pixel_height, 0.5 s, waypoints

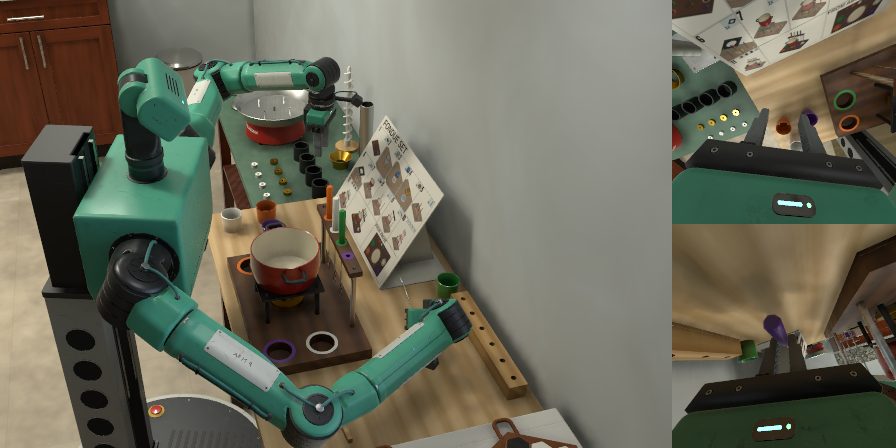R 208 1239 1358, -21 65 73, -98 -15 -14, 13. L -22 1056 1824, 0 100 -1, -29 -1 -96, 44. Base. Camera 1309, 1 58 81, 100 -2 0

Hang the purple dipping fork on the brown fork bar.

R417280185482550553487 L320146253500500500500 B500500500
